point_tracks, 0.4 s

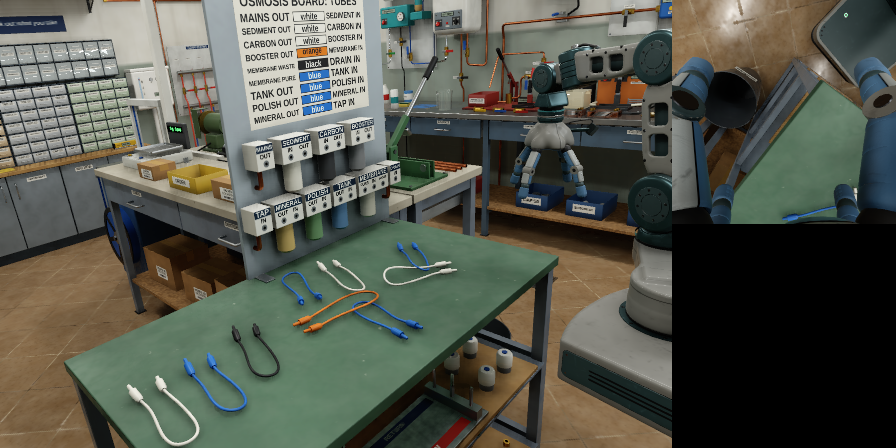R 533 -101 1237, 8 94 34, -82 26 -51, 160, tips 0 -93 158, 93 0 158, 0 93 158, -93 0 158. Base. Camera 538, -8 -94 -34
0: (548.2, 136.1, 1.197)
1: (565.8, 175.9, 1.283)
2: (523.0, 191.3, 1.191)
3: (0.000, -0.093, 0.158)
4: (0.093, 0.000, 0.158)
5: (0.000, 0.093, 0.158)
6: (-0.093, 0.000, 0.158)
base: (0.000, 0.000, 0.000)

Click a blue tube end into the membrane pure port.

0: (548.6, 136.1, 1.197)
1: (566.1, 175.8, 1.284)
2: (523.3, 191.3, 1.192)
base: (0.021, 0.001, 0.133)
